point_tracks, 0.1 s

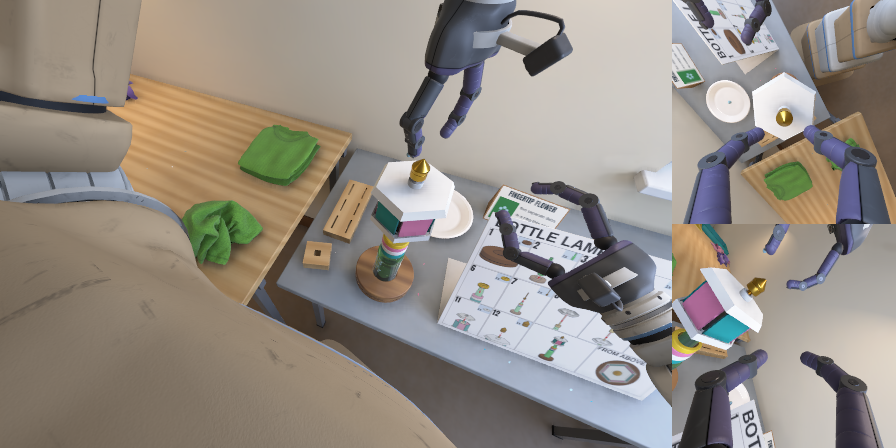R 260 -26 366, -39 -75 53, 54 -65 -53, 38, tips 0 -27 146, 0 27 146. L 127 -115 348, 1 57 82, -79 50 -34, 45, tips 0 31 146, 0 -31 146. Base. Head 40 55. Camera 666, 0 -57 -82
0: (602.2, 279.2, 0.303)
1: (503.9, 218.2, 0.382)
2: (541.9, 189.6, 0.351)
3: (0.000, -0.027, 0.146)
4: (0.000, 0.027, 0.146)
10: (468.9, 29.0, 0.249)
11: (414.4, 145.8, 0.336)
12: (447.4, 126.6, 0.359)
13: (0.000, 0.031, 0.146)
14: (0.000, -0.031, 0.146)
base: (0.000, 0.000, 0.000)
head: (0.698, 0.962)

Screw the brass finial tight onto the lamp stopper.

0: (602.6, 280.4, 0.302)
1: (503.7, 218.7, 0.379)
2: (542.7, 190.3, 0.351)
10: (468.7, 29.0, 0.249)
11: (414.2, 145.8, 0.337)
12: (447.3, 126.5, 0.359)
